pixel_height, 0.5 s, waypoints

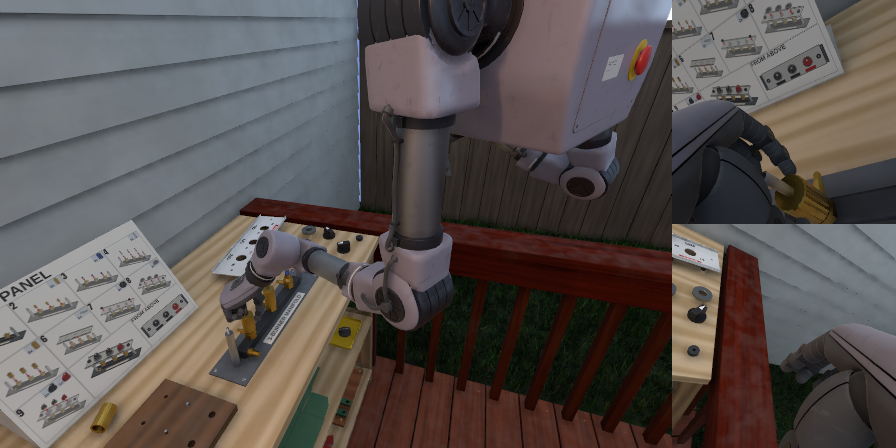R 285 400 1038, 0 100 0, -64 0 77, 96, tips 15 -12 123, 26 105 124, 5 106 125, -16 106 122, -40 102 103. L -239 587 612, 2 100 0, 100 -2 -1, 22, tips 15 -21 124, 23 -71 126, 5 -44 74, -11 -40 66, -27 -38 59. Base. Camera 686, -2 49 87, 100 4 0

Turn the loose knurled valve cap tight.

R431168286500500500500t500500500 L247315099498363502501t500500500i500500500m500500499r500500500l500500500 B500500500
